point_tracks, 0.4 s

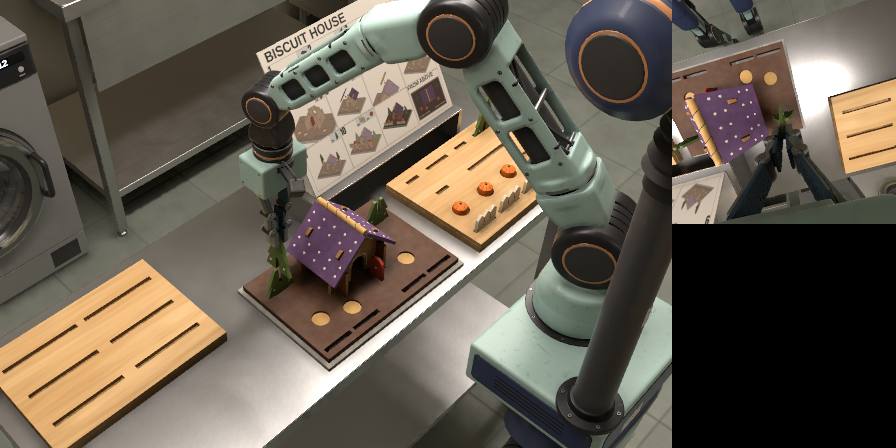R -102 16 1449, -1 72 69, -72 47 -51, 7. Base. Camera 1196, 0 -71 -70
0: (273.3, 179.4, 1.366)
1: (281.9, 228.3, 1.456)
2: (270.0, 235.8, 1.442)
base: (0.000, 0.000, 0.000)

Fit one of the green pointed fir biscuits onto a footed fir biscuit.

0: (273.7, 184.3, 1.373)
1: (282.4, 232.5, 1.463)
2: (270.1, 240.3, 1.449)
